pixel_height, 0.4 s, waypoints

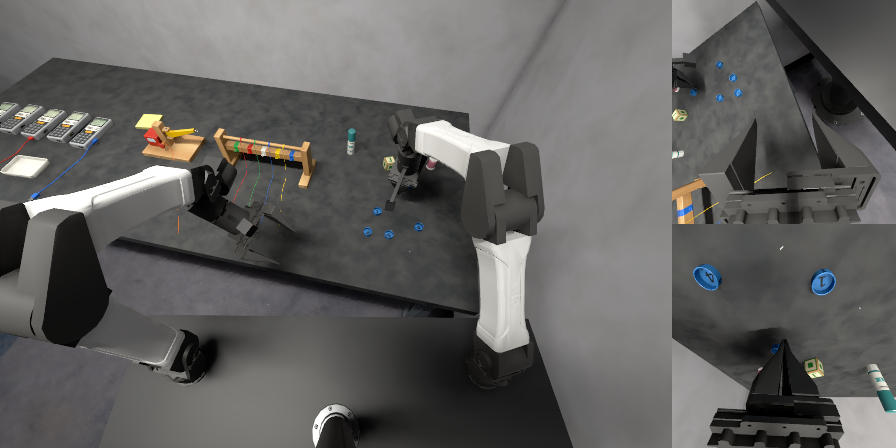R 189 636 501, 18 93 31, -87 1 49, 0. L -116 532 270, 65 76 -9, -45 28 -85, 75. Camera 691, 0 85 52, 100 0 0

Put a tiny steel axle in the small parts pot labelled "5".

R407179044528498484499 L282244160
